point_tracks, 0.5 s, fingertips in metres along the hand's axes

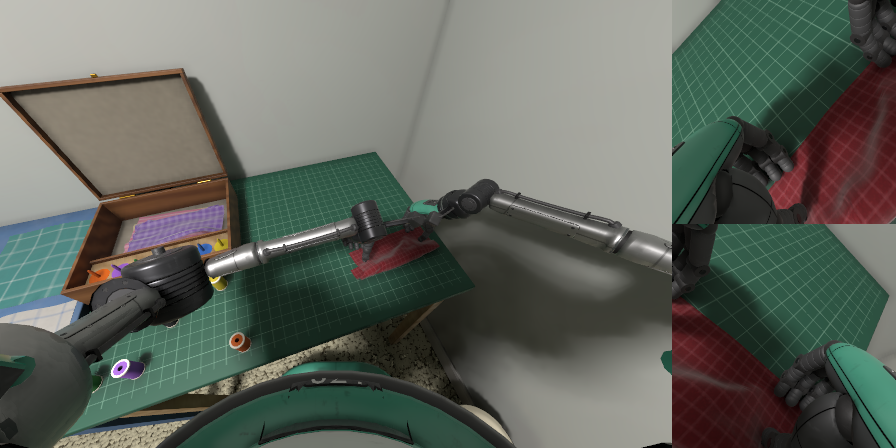R 231 26 655, 3 71 70, -53 -59 62, 30, tips 15 24 124, 21 70 125, 4 68 125, -12 69 122, -28 72 109. L 73 75 615, 6 76 65, 13 64 -76, 31, tips 15 -24 124, 21 -71 125, 4 -70 125, -13 -70 122, -28 -72 109. Base. Head 0 48. Camera 549, 0 -62 -79
0: (424.2, 199.8, 0.571)
1: (420.5, 237.3, 0.640)
2: (407.8, 226.8, 0.671)
3 thumb: (0.015, 0.024, 0.124)
4 index: (0.021, 0.070, 0.125)
5 middle: (0.004, 0.068, 0.125)
6 ring: (-0.012, 0.069, 0.122)
7 little: (-0.028, 0.072, 0.109)
10: (362.4, 216.4, 0.537)
11: (363.8, 257.5, 0.595)
12: (359.7, 243.7, 0.634)
13 thumb: (0.015, -0.024, 0.124)
14 index: (0.021, -0.071, 0.125)
15 middle: (0.004, -0.070, 0.125)
16 ring: (-0.013, -0.070, 0.122)
17 little: (-0.028, -0.072, 0.109)
base: (0.000, 0.000, 0.000)
head: (0.000, 0.839)

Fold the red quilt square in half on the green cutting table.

0: (420.5, 196.1, 0.582)
1: (418.0, 233.9, 0.650)
2: (404.4, 222.8, 0.684)
4 index: (0.021, 0.073, 0.126)
5 middle: (0.003, 0.075, 0.127)
6 ring: (-0.012, 0.070, 0.122)
10: (359.4, 212.6, 0.550)
11: (360.9, 252.7, 0.609)
12: (357.3, 240.5, 0.645)
13 thumb: (0.016, -0.030, 0.123)
14 index: (0.021, -0.069, 0.125)
15 middle: (0.004, -0.069, 0.126)
16 ring: (-0.013, -0.064, 0.122)
17 little: (-0.028, -0.066, 0.109)
